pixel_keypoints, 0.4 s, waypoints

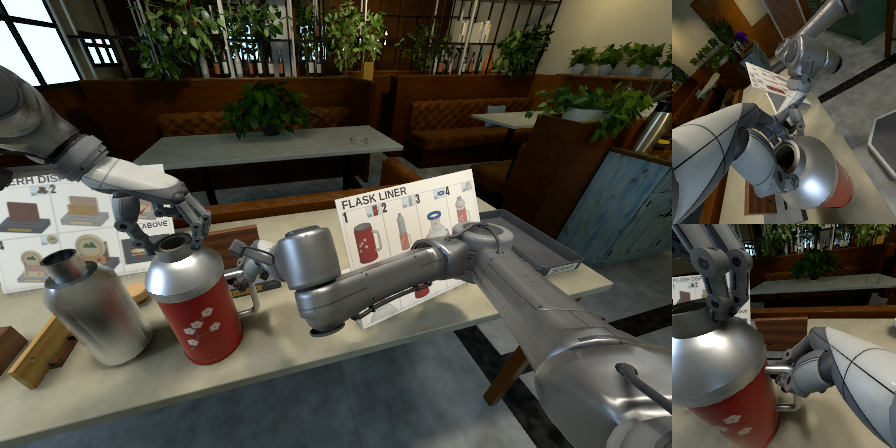R -195 120 506, -63 69 35, -15 -55 82, 0, tips 19 53 132, 30 57 136, 6 46 131, -11 46 60. L -268 33 415, -1 84 54, -92 21 -34, 47, tips 13 -18 134, 26 -80 135, 6 -82 135, -11 -45 61. Base. Camera 519, 0 -84 -55

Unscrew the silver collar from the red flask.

R435528495401592493403581493t504524487i490480491m499491494r500500501 L308427497322542477353516518t502467491i498517496m500517495r500498500
